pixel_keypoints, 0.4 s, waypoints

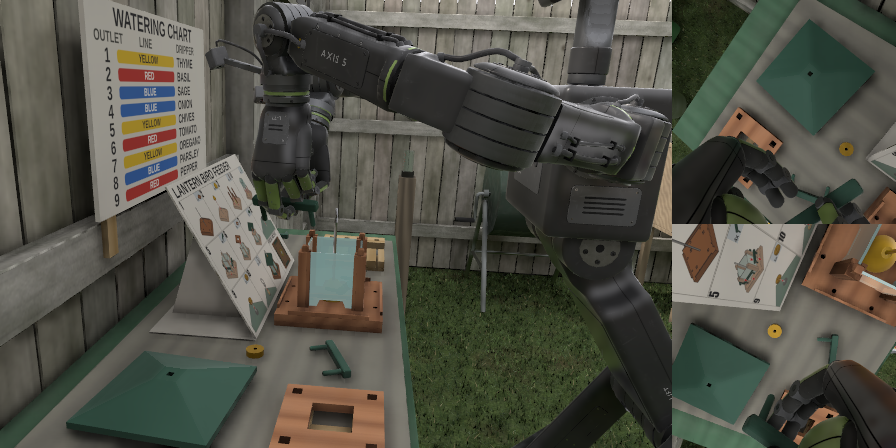R -91 -38 781, -32 61 -72, 11 78 61, 9, tips 15 36 124, 23 60 125, 6 59 125, -10 43 56, -22 42 51. L -68 -41 747, 20 58 79, 28 -80 52, 30, tips 15 -25 124, 24 -70 125, 7 -69 125, -10 -40 66, -21 -39 60. Base. Camera 1271, 4 -96 -26

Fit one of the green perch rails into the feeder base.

R468400501438452504441469497t502519493i498492497m499491496r500500500l500500500 L432380526463446523450489520t500500500i500500500m500500500r499500500l501500500 B500500500
